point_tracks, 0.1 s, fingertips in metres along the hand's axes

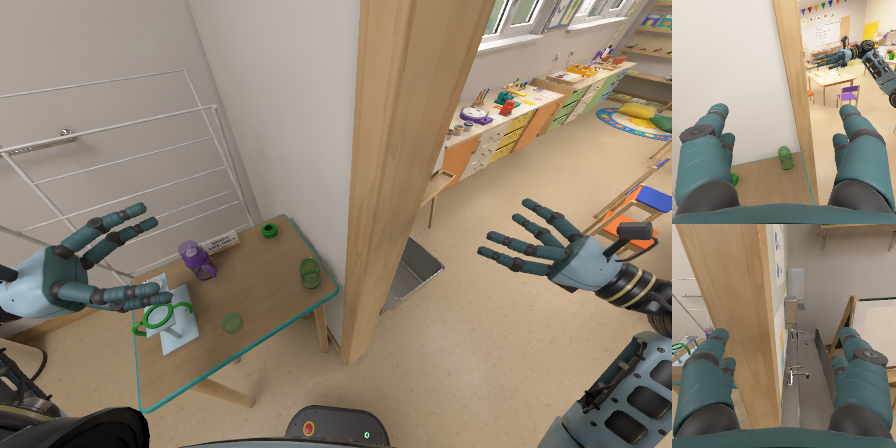R 306 6 406, -62 -53 58, 78 -44 44, 112, tips 19 -66 131, 19 66 131, -19 66 131, -19 -66 131. L -267 41 325, 87 -32 39, 47 77 -42, 112, tips 19 66 131, 19 -66 131, -19 -66 131, -19 66 131. Base. Camera 680, 0 -67 -74
0: (595.1, 270.6, 0.337)
1: (490.2, 244.7, 0.377)
2: (524.2, 210.9, 0.435)
3 thumb: (0.019, -0.066, 0.131)
4 index: (0.019, 0.066, 0.131)
5 middle: (-0.019, 0.066, 0.131)
6 ring: (-0.019, -0.066, 0.131)
10: (29.6, 288.3, 0.279)
11: (153.1, 294.0, 0.298)
12: (141.1, 216.5, 0.353)
13 thumb: (0.019, 0.066, 0.131)
14 index: (0.019, -0.066, 0.131)
15 middle: (-0.019, -0.066, 0.131)
16 ring: (-0.019, 0.066, 0.131)
base: (0.000, 0.000, 0.000)

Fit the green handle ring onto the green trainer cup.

0: (586.2, 273.6, 0.343)
1: (484.3, 247.6, 0.385)
2: (517.6, 214.9, 0.441)
3 thumb: (0.019, -0.060, 0.131)
4 index: (0.019, 0.060, 0.131)
5 middle: (-0.019, 0.060, 0.131)
6 ring: (-0.019, -0.060, 0.131)
10: (27.6, 290.0, 0.281)
11: (150.5, 295.2, 0.301)
12: (141.2, 221.5, 0.360)
13 thumb: (0.019, 0.060, 0.131)
14 index: (0.019, -0.060, 0.131)
15 middle: (-0.019, -0.060, 0.131)
16 ring: (-0.019, 0.060, 0.131)
